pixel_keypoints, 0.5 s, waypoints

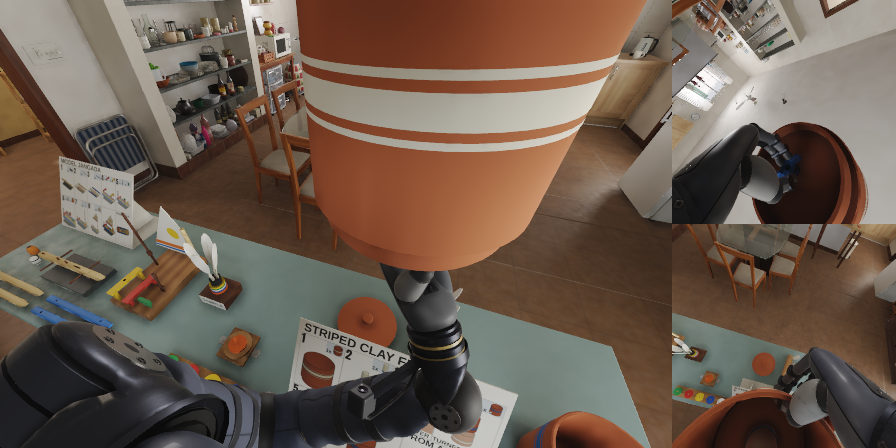R 106 -156 258, -43 80 41, 46 -20 86, 3, tips 13 37 122, 21 52 126, 5 58 126, -14 56 123, -27 49 109. L 75 -11 267, -3 -78 -63, 32 59 -74, 17, tips 16 -31 124, 24 -63 126, 7 -63 125, -10 -43 56, -22 -42 51. Base. Head 31 41. Camera 800, 0 -75 -66

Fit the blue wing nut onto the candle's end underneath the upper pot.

R705084497611241488613253475t510534482i497474486m500486493r502491497l501499500 L561595490580490507568471467t503488496i499508498m500502500r500501500l500500500 B500500500
